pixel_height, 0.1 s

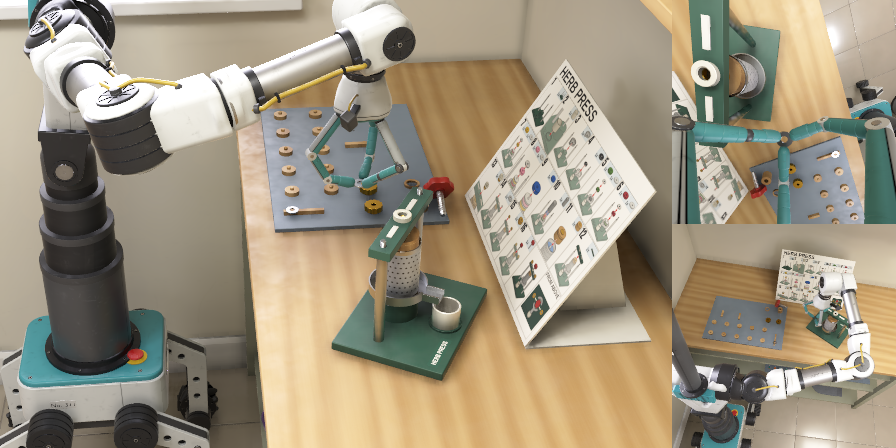R 51 868 1394, 0 100 1, -70 -1 71, 15, tips 0 -11 167, 13 7 168, -14 8 168. Base. Camera 1025, 1 55 83, 100 -2 0

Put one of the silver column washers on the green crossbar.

R368204184499505500485t500504498i493498497m506496497 B500500500
